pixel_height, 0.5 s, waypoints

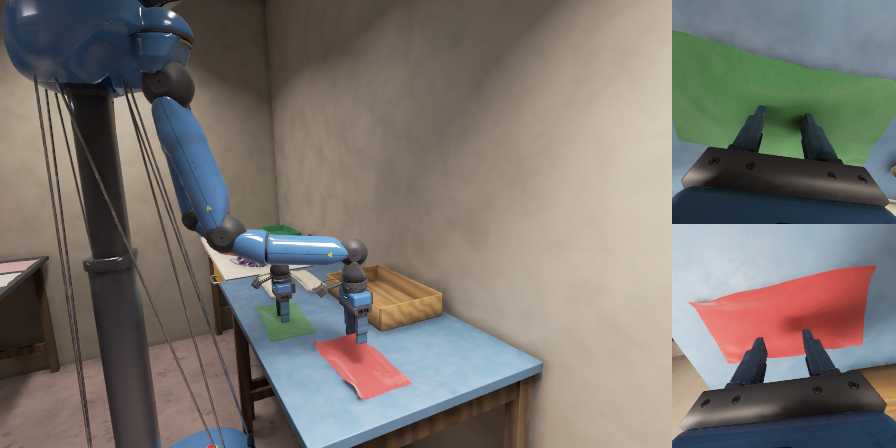R 35 458 932, 0 100 0, -41 0 91, 51. L -205 527 1233, 0 100 0, -37 0 93, 51. Base. Camera 541, -1 17 99, 100 4 0

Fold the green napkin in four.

R355333082 L282315010500500500491 B500500500
